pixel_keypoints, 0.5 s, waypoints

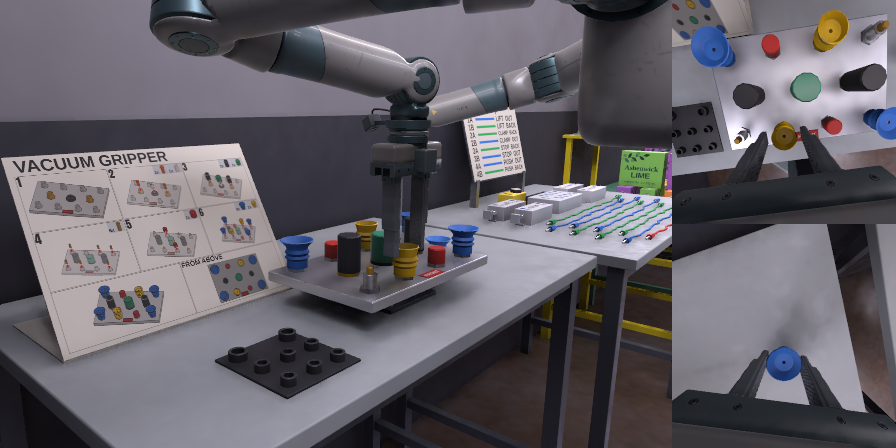R 191 -13 1443, 0 98 21, 93 -8 37, 57. L 111 35 900, -1 98 21, 67 -15 73, 59. Base. Camera 340, 0 -98 -21

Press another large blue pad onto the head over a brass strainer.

R567387390555466388576461396 L501368491517475492484484491 B500500500
